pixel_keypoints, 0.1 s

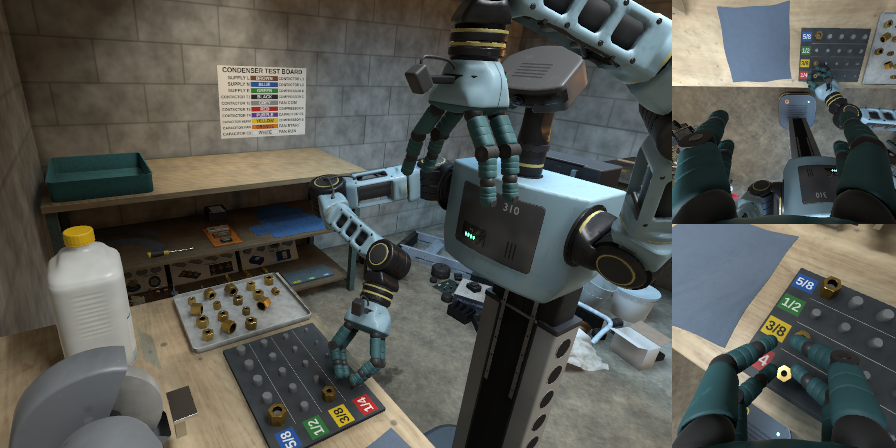R 26 271 727, -34 91 -24, -88 -22 43, 11, tips 19 -14 131, 19 14 131, -19 15 131, -19 -15 131. L 146 -57 493, -5 92 38, -52 -35 78, 112, tips 19 66 131, 19 -66 131, -19 -66 131, -19 66 131. Base. Camera 581, 5 -92 -38

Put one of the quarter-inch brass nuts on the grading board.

R534630500522731498504719502t500499500i500502500m500495498r500507498 L635273500 B500500500
